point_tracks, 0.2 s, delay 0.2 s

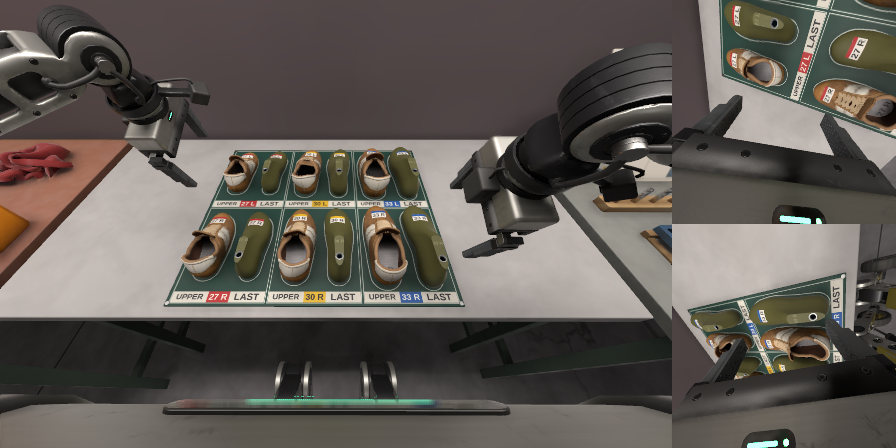R 209 -12 361, 0 35 94, -2 94 -35, 110. L -289 -139 458, -1 31 95, 0 95 -31, 110. Base. Head 0 53. Camera 447, 0 -61 -80
0: (523.3, 174.0, 0.249)
1: (457.4, 180.2, 0.384)
2: (472.4, 255.1, 0.338)
10: (147.3, 108.3, 0.344)
11: (187.3, 183.6, 0.438)
12: (199.6, 129.0, 0.478)
base: (0.000, 0.000, 0.000)
head: (0.001, 0.919)

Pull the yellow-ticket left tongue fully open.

0: (591.5, 174.6, 0.249)
1: (502.1, 180.7, 0.384)
2: (523.3, 255.6, 0.338)
10: (147.8, 108.6, 0.345)
11: (187.5, 183.7, 0.438)
12: (199.9, 129.3, 0.479)
